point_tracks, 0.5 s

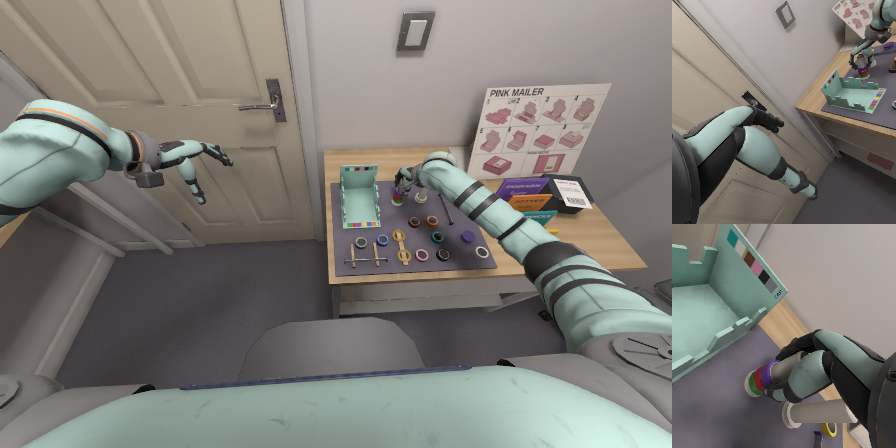R 214 -113 735, -2 53 85, -14 -84 52, 34, tips 12 16 105, 20 62 105, 6 62 106. L -244 -89 452, 19 49 85, -30 85 -43, 81, tips 13 10 103, 18 -89 104, 3 -90 105. Base. Camera 1433, 0 -54 -84
0: (411.5, 160.5, 0.633)
1: (402.7, 194.9, 0.721)
2: (397.9, 182.4, 0.748)
3: (0.012, 0.016, 0.105)
4: (0.020, 0.062, 0.105)
5: (0.006, 0.062, 0.106)
10: (164.2, 128.3, 0.350)
11: (199.9, 199.1, 0.431)
12: (226.5, 160.7, 0.473)
13: (0.013, 0.010, 0.103)
14: (0.018, -0.089, 0.104)
15: (0.003, -0.090, 0.105)
base: (0.000, 0.000, 0.000)

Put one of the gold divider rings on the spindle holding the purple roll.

0: (423.6, 144.5, 0.593)
1: (412.4, 184.3, 0.678)
2: (406.3, 168.9, 0.712)
3: (0.012, 0.011, 0.105)
4: (0.020, 0.067, 0.105)
5: (0.006, 0.069, 0.106)
10: (164.2, 128.3, 0.350)
11: (199.8, 199.0, 0.431)
12: (226.5, 160.6, 0.474)
